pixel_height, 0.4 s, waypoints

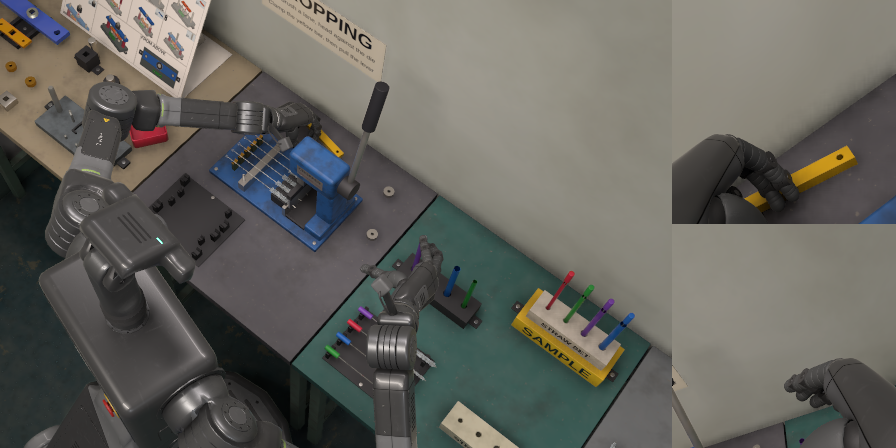R 172 1412 668, -34 55 76, 90 -5 44, 96, tips 15 -12 123, 21 106 124, 4 106 125, -13 107 122, -28 104 102. L 12 1777 1142, 24 97 -2, -72 17 -67, 23, tips 15 -28 125, 24 -66 126, 6 -66 125, -10 -41 66, -21 -39 59. Base. Camera 1799, 4 89 46, 100 -5 0

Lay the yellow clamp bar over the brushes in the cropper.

R395255387 L311133032494503510521t500511500i500489500m500490500r500500500l501500501 B500500500
